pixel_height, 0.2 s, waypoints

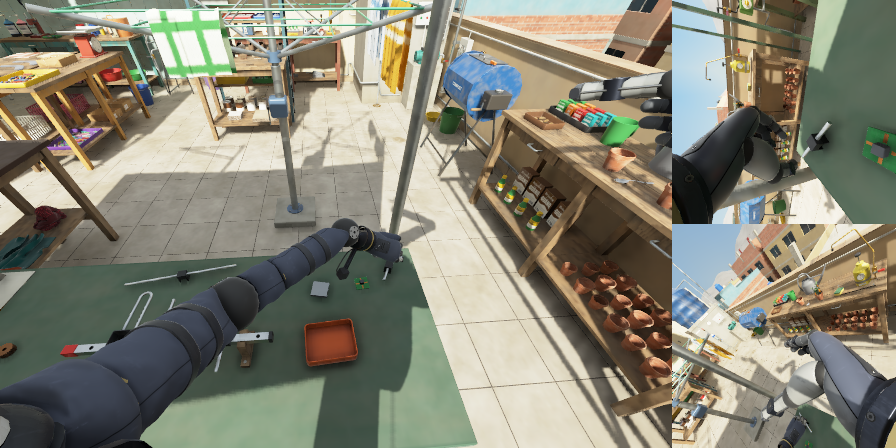R 286 86 278, -31 33 89, 95 11 30, 96, tips 15 -12 123, 21 106 124, 4 106 125, -13 107 122, -28 104 102. L 162 631 529, 24 77 58, -92 0 38, 22, tips 14 -21 124, 15 -72 125, 6 -43 74, -10 -40 66, -21 -39 60. Base. Camera 720, 0 69 73, 100 0 0

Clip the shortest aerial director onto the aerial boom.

R628092635500500500500 L389258061501501500501t500500500i500501500m500500499r500500500l500500500 B500500500
